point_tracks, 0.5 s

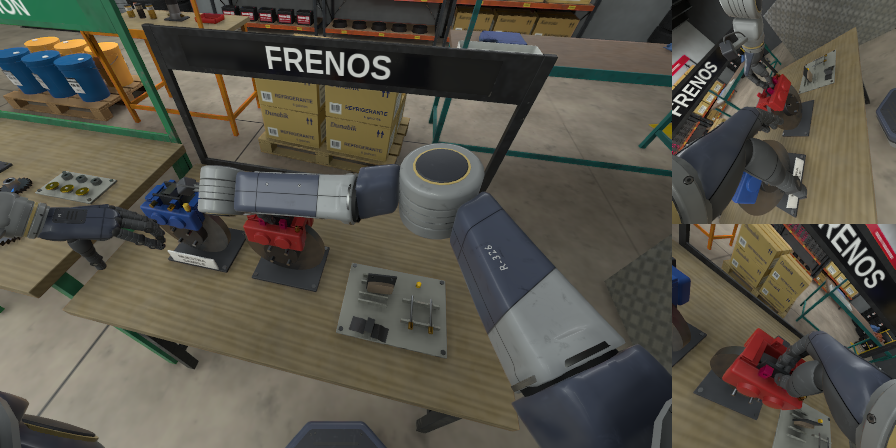R -146 -16 651, 4 60 80, 24 -78 57, 0, tips 15 40 124, 23 55 126, 7 55 125, -10 43 56, -22 41 51. L -411 59 561, 13 57 81, -92 36 -11, 96, tips 15 12 123, 21 -106 124, 4 -106 125, -13 -107 122, -28 -104 102. Base. Head 0 49. Camera 739, 0 -66 -75
0: (258.6, 178.4, 0.555)
1: (270.4, 219.3, 0.645)
2: (273.6, 212.6, 0.657)
3: (0.015, 0.040, 0.124)
4: (0.023, 0.055, 0.126)
5: (0.007, 0.055, 0.125)
6: (-0.010, 0.043, 0.056)
7: (-0.022, 0.041, 0.051)
10: (76.4, 217.8, 0.464)
11: (99.5, 263.9, 0.555)
12: (158.0, 242.0, 0.568)
13: (0.015, 0.012, 0.123)
14: (0.021, -0.106, 0.124)
15: (0.004, -0.106, 0.125)
16: (-0.013, -0.107, 0.122)
17: (-0.028, -0.104, 0.102)
base: (0.000, 0.000, 0.000)
head: (0.001, 0.850)

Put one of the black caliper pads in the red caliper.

0: (258.5, 178.9, 0.555)
1: (269.4, 221.8, 0.642)
2: (274.5, 211.1, 0.660)
3: (0.015, 0.032, 0.124)
4: (0.023, 0.062, 0.126)
5: (0.007, 0.062, 0.125)
6: (-0.010, 0.042, 0.057)
10: (76.4, 217.8, 0.464)
11: (99.5, 263.9, 0.555)
12: (157.9, 242.0, 0.568)
